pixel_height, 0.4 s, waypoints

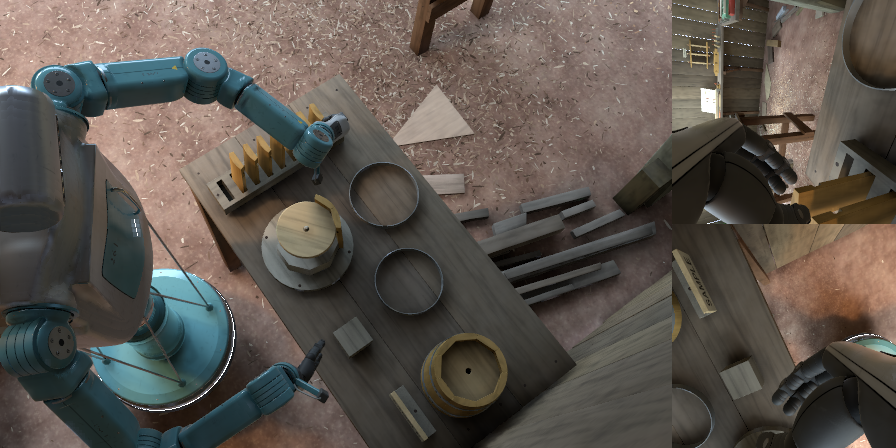R -13 1452 257, 49 42 76, -23 91 -35, 29, tips 15 24 124, 21 69 125, 4 69 125. L -9 1497 814, -39 77 50, -85 -9 -52, 22, tips 15 -28 125, 21 -65 126, 4 -66 126. Base. Camera 1683, 2 94 35, 100 -2 0

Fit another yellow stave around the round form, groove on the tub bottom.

R317350231500500500501t500500501i500500500m500500500 L316110165506495501501t500499500i500500500m500500500
